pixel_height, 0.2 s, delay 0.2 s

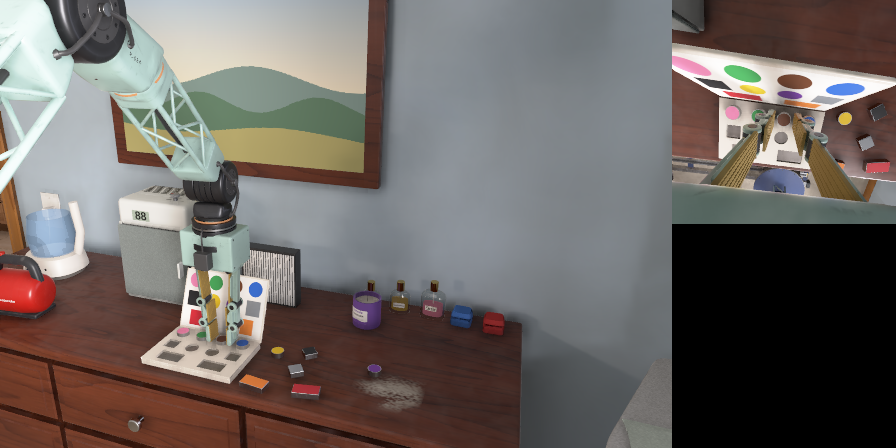R -242 615 1032, 0 100 0, 95 0 -32, 37. Camera 660, 0 33 94, 100 -1 0

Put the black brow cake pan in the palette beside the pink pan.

R228325062500490500503
